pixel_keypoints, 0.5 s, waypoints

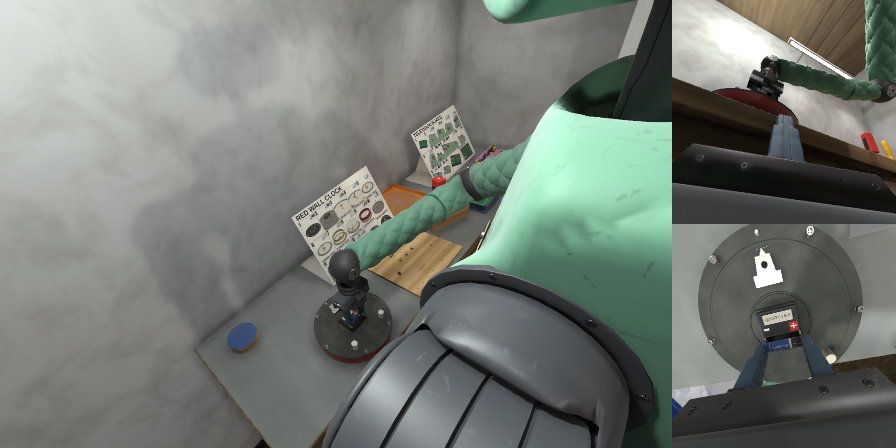R 58 275 958, 16 79 60, 66 -54 53, 48. L 196 407 954, -39 -90 -18, 84 -43 34, 0. Base. Camera 888, -16 -78 -60

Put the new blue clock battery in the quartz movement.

R513597503512644506524625501 L576745500
